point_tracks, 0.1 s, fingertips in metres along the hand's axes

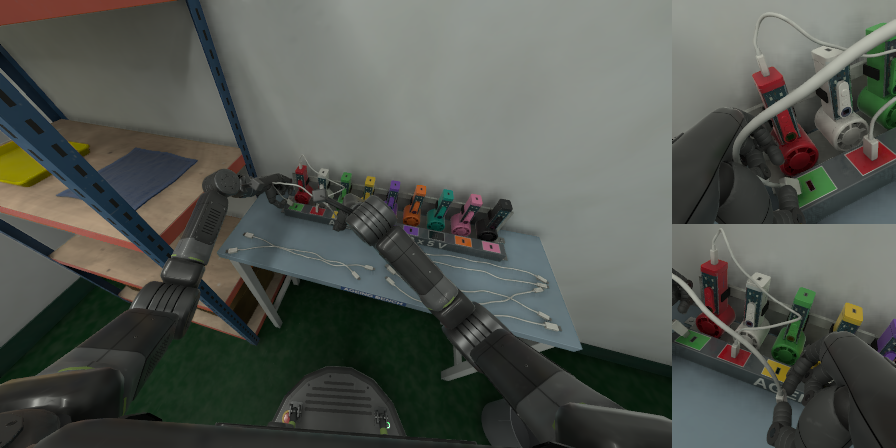R 4 -8 619, -38 44 81, 27 -78 56, 1, tips 18 35 106, 18 58 108, 6 45 62, -10 43 56, -22 42 51. L -157 -83 748, 45 54 71, -34 84 -41, 11, tips 17 -28 106, 18 -65 108, 6 -43 74, -10 -40 66, -22 -39 60. Base. Camera 580, 0 -65 -76
0: (356.5, 196.9, 0.522)
1: (335.4, 223.2, 0.613)
2: (337.5, 217.4, 0.625)
3 thumb: (0.018, 0.035, 0.106)
4 index: (0.018, 0.058, 0.108)
5 middle: (0.006, 0.045, 0.062)
6 ring: (-0.010, 0.043, 0.056)
7 little: (-0.022, 0.042, 0.051)
10: (263.6, 173.3, 0.662)
11: (285.9, 201.9, 0.742)
12: (289.9, 194.5, 0.754)
13 thumb: (0.017, -0.028, 0.106)
14 index: (0.018, -0.065, 0.108)
15 middle: (0.006, -0.043, 0.074)
16 ring: (-0.010, -0.040, 0.066)
17 little: (-0.022, -0.039, 0.060)
base: (0.000, 0.000, 0.000)

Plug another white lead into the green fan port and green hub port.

0: (356.4, 196.9, 0.522)
1: (335.4, 223.1, 0.614)
2: (337.4, 217.5, 0.625)
3 thumb: (0.018, 0.042, 0.103)
4 index: (0.020, 0.049, 0.102)
5 middle: (0.006, 0.045, 0.063)
7 little: (-0.021, 0.042, 0.051)
10: (261.7, 174.5, 0.678)
11: (286.0, 203.4, 0.745)
12: (290.6, 196.1, 0.758)
17 little: (-0.021, -0.039, 0.060)
